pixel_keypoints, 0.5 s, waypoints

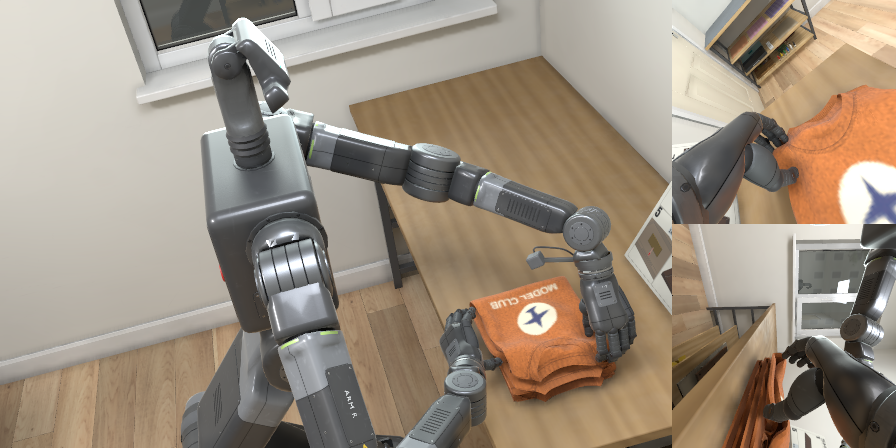R 271 226 1487, 66 -1 75, -58 -65 50, 77, tips 16 1 125, 21 93 125, 4 93 125, -13 94 121, -28 95 107. L 476 218 1446, 15 69 70, -19 -68 71, 41, tips 15 -20 125, 21 -76 125, 4 -76 125, -12 -71 122, -27 -74 110. Base. Camera 1174, -19 -79 -59

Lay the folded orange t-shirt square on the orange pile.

R607689500660707499624648501t499499500i500500500m500500500r500500500l500500500 L762614500751658499764693501t500499500i500501500m500500500r500501500l500501500 B500500500
